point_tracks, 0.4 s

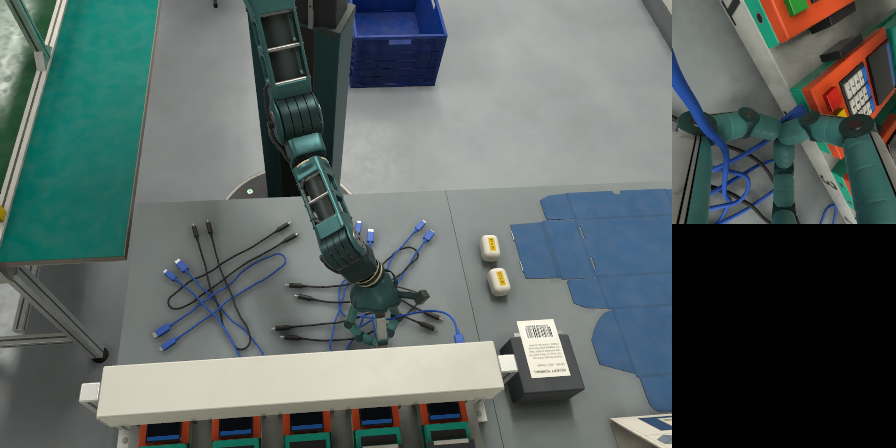R 81 240 1072, 6 94 34, -78 26 -57, 1, tips 0 -11 137, 3 2 135, -10 6 137. Base. Camera 1086, 4 -52 -85
0: (373.8, 290.3, 1.031)
1: (379.9, 342.7, 1.078)
2: (372.1, 346.8, 1.066)
3: (0.000, -0.011, 0.137)
4: (0.003, 0.002, 0.135)
5: (-0.010, 0.006, 0.137)
base: (0.000, 0.000, 0.000)

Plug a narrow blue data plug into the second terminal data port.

0: (373.9, 289.7, 1.031)
1: (379.8, 342.2, 1.078)
2: (372.3, 346.1, 1.067)
3: (0.000, -0.011, 0.134)
4: (0.006, 0.004, 0.133)
5: (-0.009, 0.005, 0.134)
